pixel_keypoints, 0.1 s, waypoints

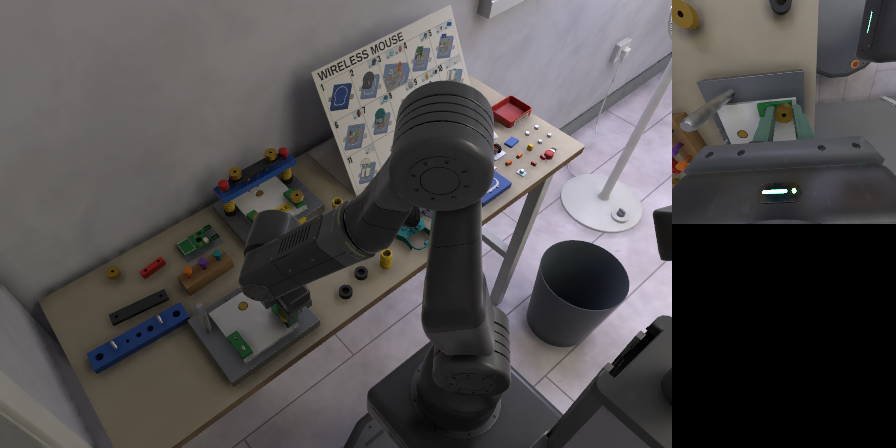R -91 165 1012, 2 63 78, 61 60 -51, 25. Base. Camera 945, -2 -63 -77

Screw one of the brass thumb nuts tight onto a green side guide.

R444577499449624494452636505 B500500500
